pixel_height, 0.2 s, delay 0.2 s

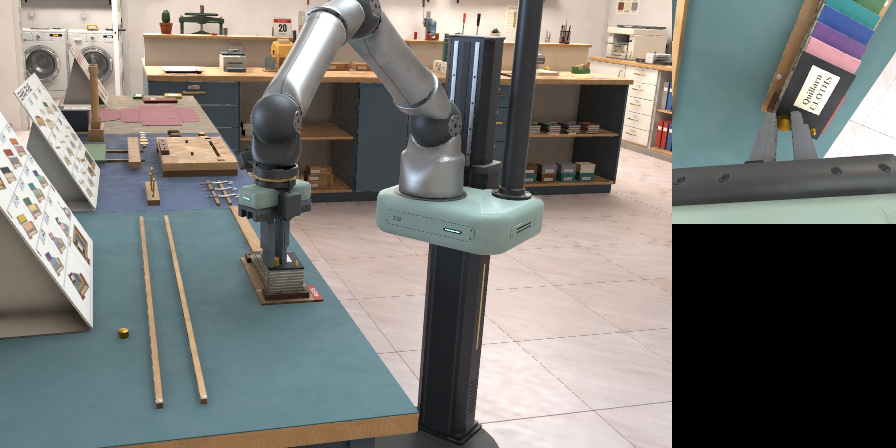R -85 399 1175, 0 100 1, 73 0 69, 14. Camera 471, 1 28 96, 100 -4 0

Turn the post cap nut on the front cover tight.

R273256071500610501495
